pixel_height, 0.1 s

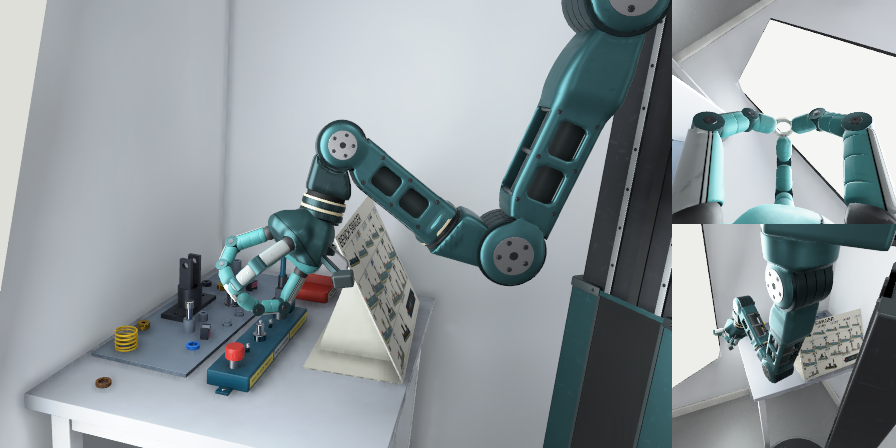R -115 294 737, -72 58 -38, -54 -81 -21, 20, tips 0 -19 136, 15 9 136, -16 9 136. Base. Camera 563, 2 25 97, 100 -8 0

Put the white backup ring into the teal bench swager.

R231269279526476507485t500505497i497494497m503494497 B500500500
